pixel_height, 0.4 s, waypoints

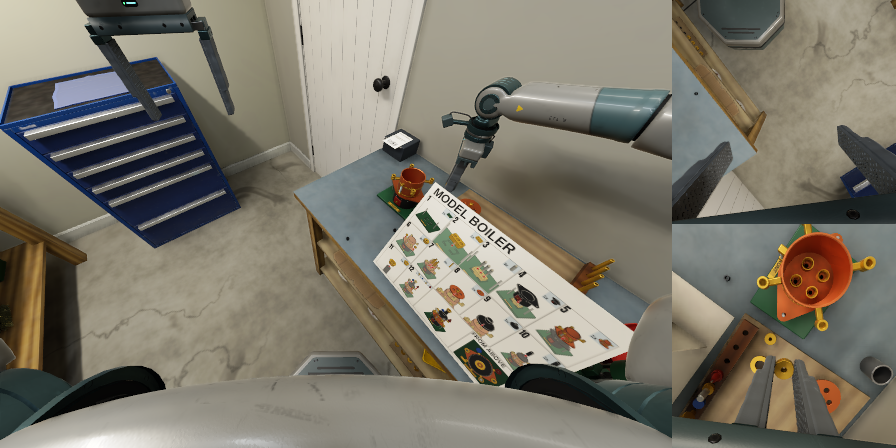R 360 494 519, 0 100 0, 46 0 89, 22. L -278 217 436, 0 100 0, -99 0 -16, 128. Base. Camera 659, 0 80 59, 100 0 0

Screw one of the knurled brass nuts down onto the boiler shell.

R429186139500494501495 L191108442 B500500500
